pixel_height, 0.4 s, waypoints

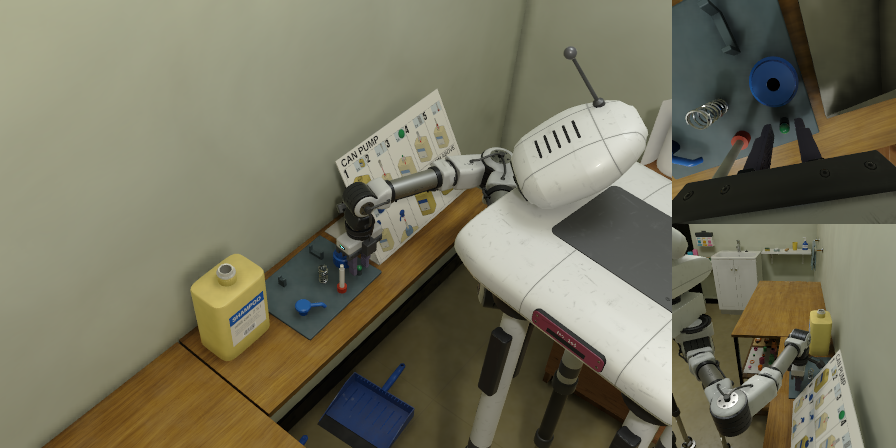R 49 1339 1253, 1 100 0, 74 -1 67, 30. Base. Camera 1377, 0 69 72, 100 1 0

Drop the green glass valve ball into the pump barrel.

R358265038500500500480 B500500500
